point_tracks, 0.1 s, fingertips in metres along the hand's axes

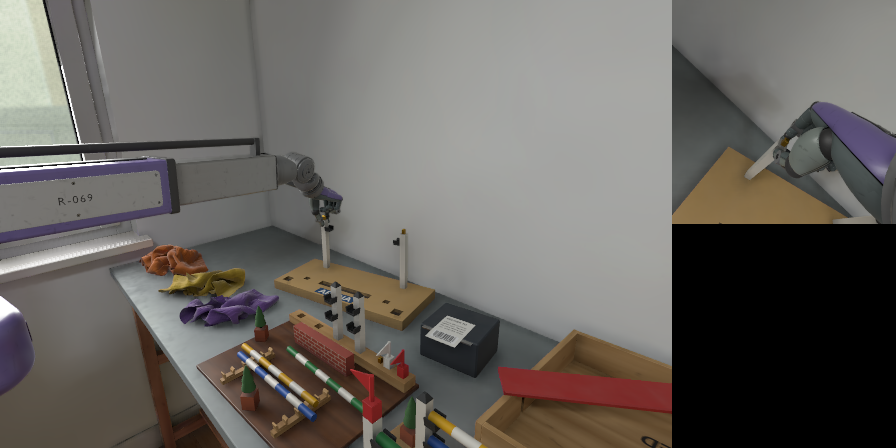R -36 -7 1147, 3 89 46, 58 -39 71, 0, tips 16 42 121, 16 66 122, 7 33 70, -8 28 64, -17 31 56. Base. Camera 512, -4 -95 -30
0: (320.9, 181.9, 1.092)
1: (320.6, 221.8, 1.140)
2: (324.7, 219.2, 1.154)
3 thumb: (0.016, 0.042, 0.121)
4 index: (0.016, 0.066, 0.122)
5 middle: (0.007, 0.033, 0.070)
6 ring: (-0.008, 0.028, 0.064)
7 little: (-0.017, 0.031, 0.056)
base: (0.000, 0.000, 0.000)

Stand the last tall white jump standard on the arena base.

0: (320.9, 182.4, 1.093)
1: (320.5, 222.3, 1.141)
2: (324.7, 219.7, 1.155)
3 thumb: (0.017, 0.042, 0.120)
4 index: (0.016, 0.067, 0.123)
5 middle: (0.007, 0.032, 0.070)
6 ring: (-0.008, 0.028, 0.063)
7 little: (-0.016, 0.031, 0.058)
